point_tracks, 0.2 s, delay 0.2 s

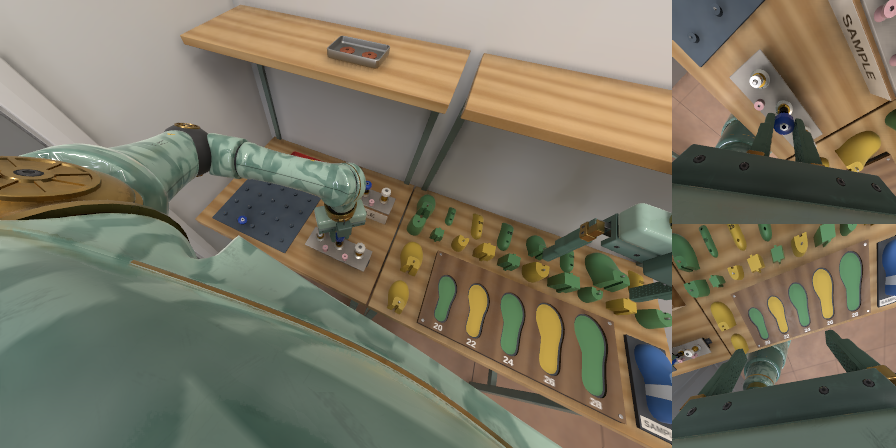R 402 75 348, 0 51 86, 84 46 -27, 110. L 10 31 602, 0 51 86, 97 -20 12, 26. Base. Head 32 59. Camera 630, 0 -51 -86
0: (702.2, 235.7, 0.245)
1: (547.4, 250.7, 0.366)
2: (644.7, 294.4, 0.331)
10: (339.3, 209.6, 0.498)
11: (346.9, 232.8, 0.604)
12: (330.3, 236.3, 0.599)
base: (0.000, 0.000, 0.000)
head: (0.566, 1.034)

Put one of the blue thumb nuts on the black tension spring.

0: (702.2, 235.8, 0.245)
1: (547.4, 250.7, 0.366)
2: (644.6, 294.4, 0.331)
10: (339.1, 211.5, 0.506)
11: (344.9, 234.5, 0.612)
12: (332.0, 237.2, 0.608)
